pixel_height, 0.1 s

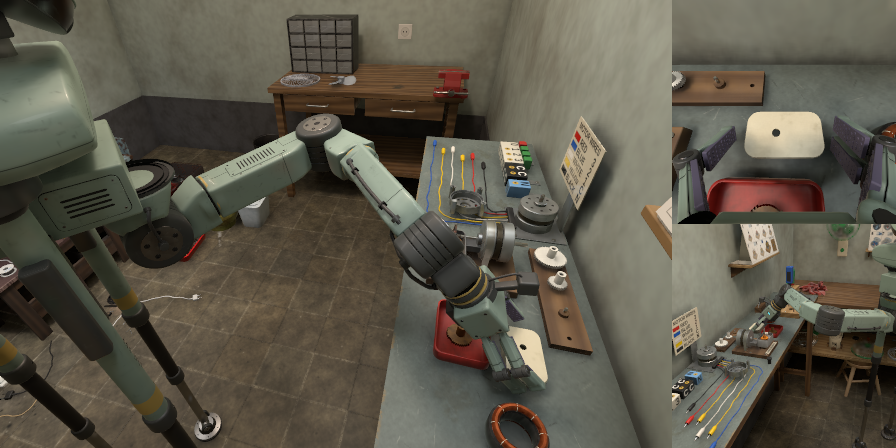R 269 498 309, 64 74 -18, -27 0 -96, 112. Base. Camera 524, -2 62 79, 100 4 0

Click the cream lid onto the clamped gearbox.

R521348026500500500460 B500500500
